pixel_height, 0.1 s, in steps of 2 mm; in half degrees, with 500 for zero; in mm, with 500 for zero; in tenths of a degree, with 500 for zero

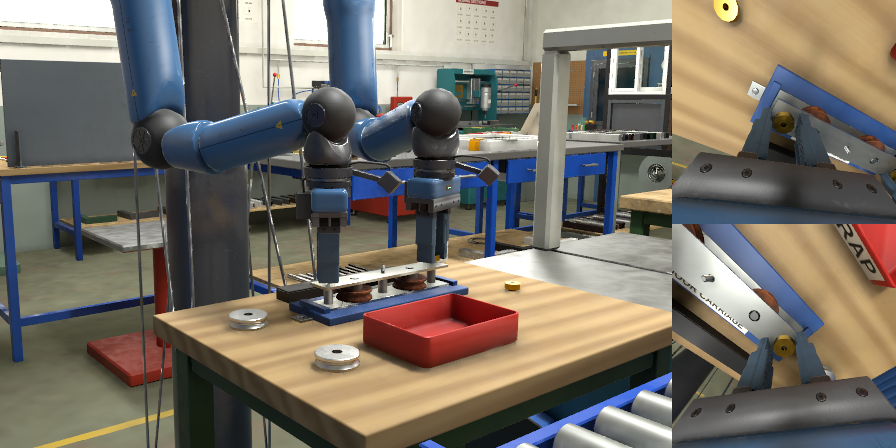R -11 247 1026, 0 100 0, 5 0 -100, 32. L 155 246 1152, -1 100 0, -57 0 -82, 32. Base. Camera 1191, 0 17 99, 100 0 0

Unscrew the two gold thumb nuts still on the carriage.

R327270472500536500481 L431252472500536500481 B500500500
